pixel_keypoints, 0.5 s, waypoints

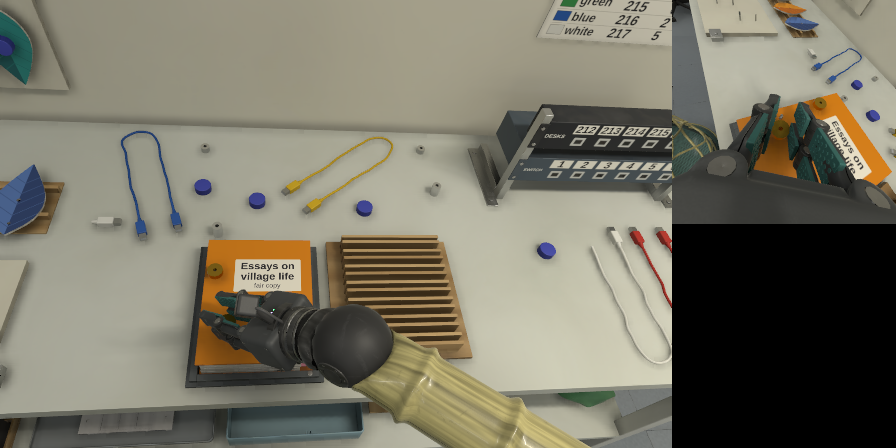R -154 130 651, -75 0 66, 50 -66 56, 22. Camera 1522, 11 -59 -80

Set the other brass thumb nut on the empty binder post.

R431644518372634525381617506
